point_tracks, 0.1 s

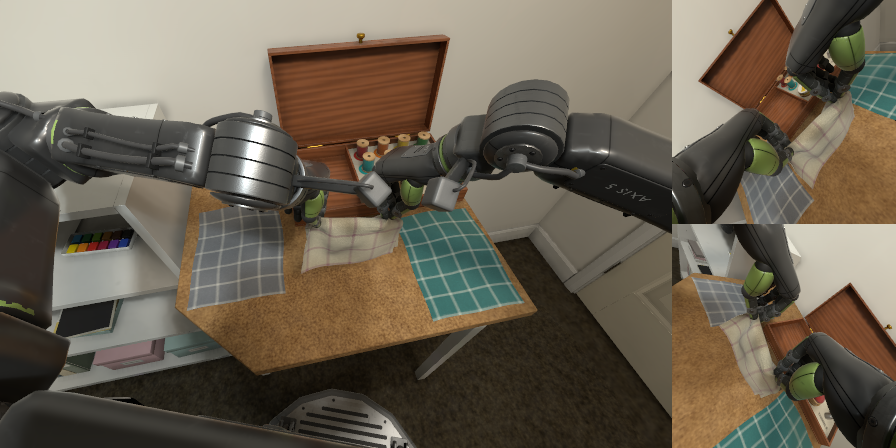R 87 -20 464, 0 60 80, -73 -55 41, 0, tips 16 43 122, 22 51 125, 3 47 125, -13 47 121, -27 49 109. L -33 -7 458, 0 61 79, -20 77 -60, 0, tips 18 -44 122, 20 -57 126, 6 -48 126, -13 -47 122, -28 -49 110. Base. Head 9 52. Camera 513, 0 -62 -79
0: (404.4, 149.8, 0.369)
1: (394.8, 213.7, 0.460)
2: (384.7, 207.1, 0.469)
3: (0.016, 0.043, 0.122)
4: (0.022, 0.051, 0.125)
5: (0.003, 0.047, 0.125)
6: (-0.013, 0.047, 0.121)
7: (-0.027, 0.049, 0.109)
10: (308.1, 158.3, 0.363)
11: (312.1, 223.4, 0.452)
12: (315.2, 213.7, 0.464)
13: (0.018, -0.044, 0.122)
14: (0.020, -0.057, 0.126)
15: (0.006, -0.048, 0.126)
16: (-0.013, -0.047, 0.122)
17: (-0.028, -0.049, 0.110)
base: (0.000, 0.000, 0.000)
head: (0.151, 0.901)

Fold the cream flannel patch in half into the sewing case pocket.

0: (397.7, 146.5, 0.370)
1: (388.6, 210.5, 0.462)
2: (379.0, 203.4, 0.470)
3: (0.019, 0.069, 0.109)
4: (0.019, 0.032, 0.116)
5: (0.005, 0.037, 0.120)
7: (-0.027, 0.050, 0.109)
10: (300.0, 150.8, 0.370)
11: (305.2, 215.8, 0.460)
12: (309.1, 206.4, 0.471)
13: (0.018, -0.064, 0.112)
14: (0.020, -0.040, 0.119)
15: (0.005, -0.039, 0.121)
16: (-0.013, -0.048, 0.122)
17: (-0.027, -0.050, 0.109)
